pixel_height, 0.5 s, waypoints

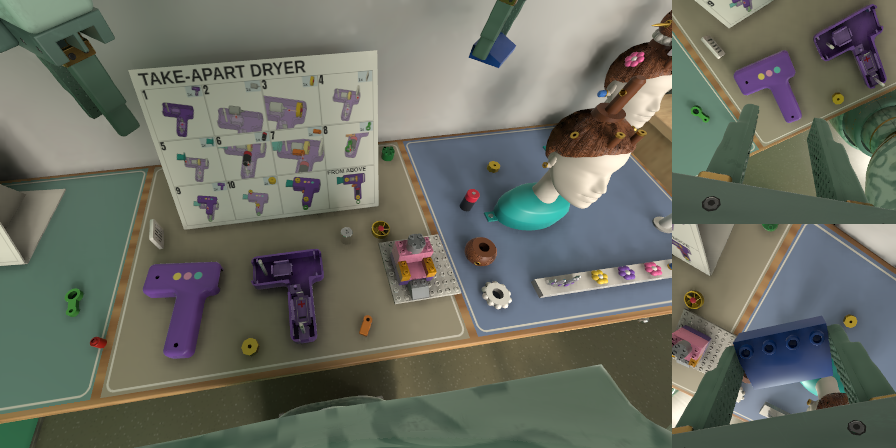R 234 228 474, -8 100 6, 61 0 79, 63. L -226 190 253, 0 100 0, 83 0 -55, 38. Base. Head -9 57. Camera 545, 0 84 54, 100 0 0

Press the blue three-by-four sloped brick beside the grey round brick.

R450163205501557499490 L107110356 B500500500
